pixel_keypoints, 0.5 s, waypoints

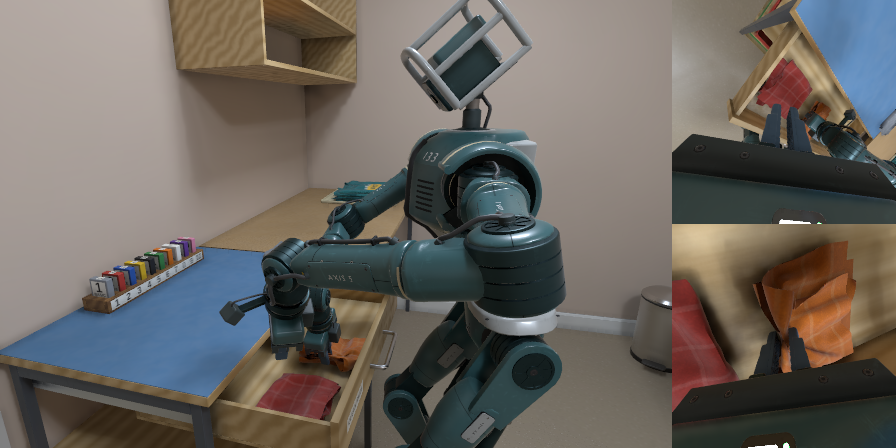R -24 330 1029, 12 81 57, 26 -58 77, 15. L -96 216 717, -14 76 63, -20 -65 73, 10. Base. Camera 1303, -2 -96 -27

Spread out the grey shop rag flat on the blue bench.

R480649475482716459487697469 L449618500 B500500500
